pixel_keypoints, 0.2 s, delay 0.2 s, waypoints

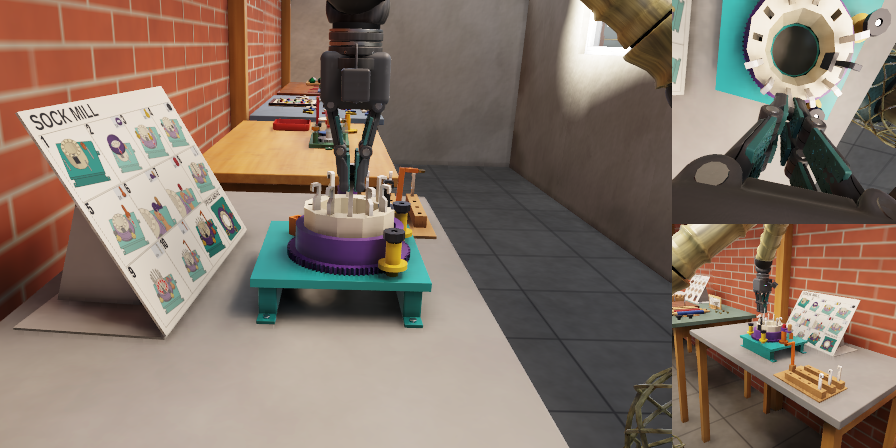R 20 -62 724, -2 95 30, 100 2 0, 5. Base. Camera 346, 3 -95 -30

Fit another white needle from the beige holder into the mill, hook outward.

R517297507506442506522442507 B500500500
